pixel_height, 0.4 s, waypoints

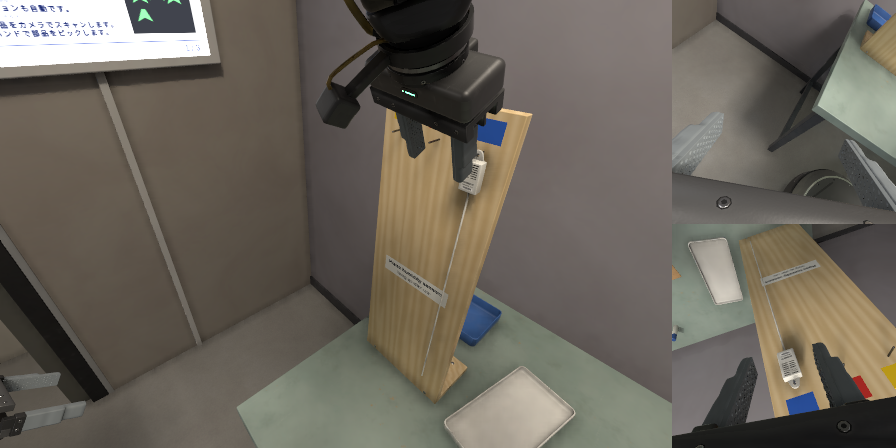R 114 127 337, 34 84 42, -62 -14 77, 54. L -455 519 286, 51 65 56, 83 -20 -53, 110. Camera 727, 0 54 84, 100 0 0

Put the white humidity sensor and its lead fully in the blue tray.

R435177566511502462500 L061393208
